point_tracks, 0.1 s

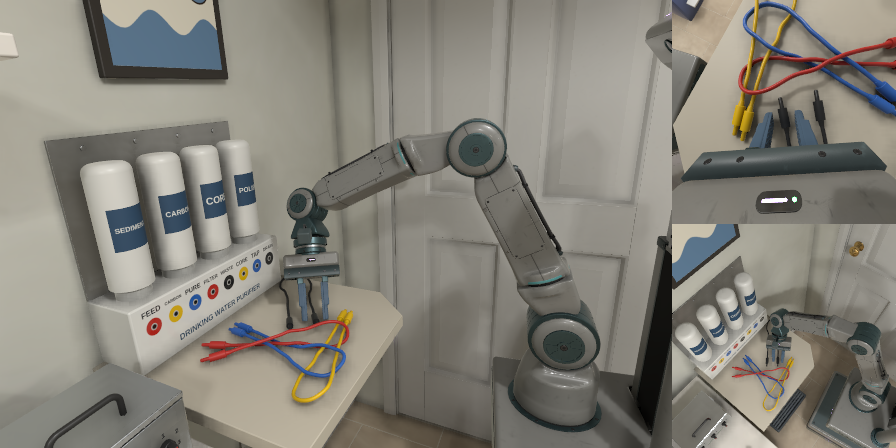R -42 180 813, 8 97 -22, -100 7 -4, 30. Base. Camera 424, -6 -95 -29
0: (310.0, 253.9, 0.839)
1: (326.6, 312.3, 0.814)
2: (301.5, 314.4, 0.812)
base: (0.000, 0.000, 0.000)

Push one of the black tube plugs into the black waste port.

0: (310.0, 255.5, 0.839)
1: (326.6, 314.0, 0.813)
2: (301.5, 316.0, 0.811)
